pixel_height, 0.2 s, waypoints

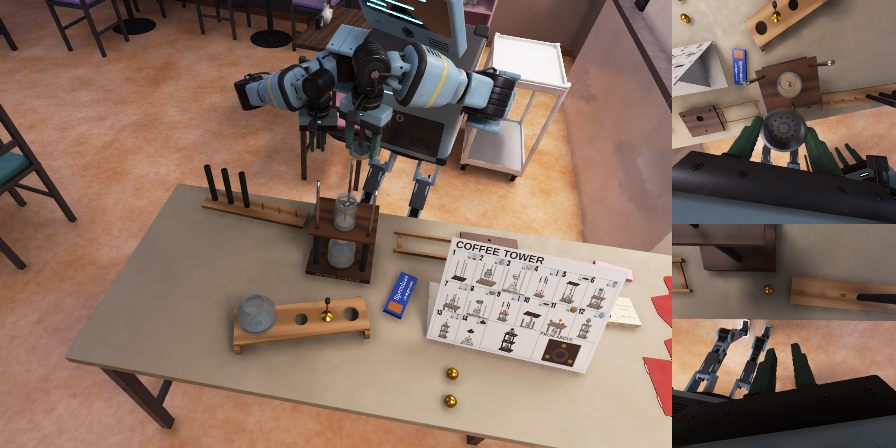R -22 732 981, 0 100 0, -100 0 -8, 21. L 89 568 762, 0 100 0, -82 1 57, 58. Base. Camera 993, 4 74 67, 100 -5 0

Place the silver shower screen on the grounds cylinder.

R316146260500500500500 L354167376499495500493 B500500500
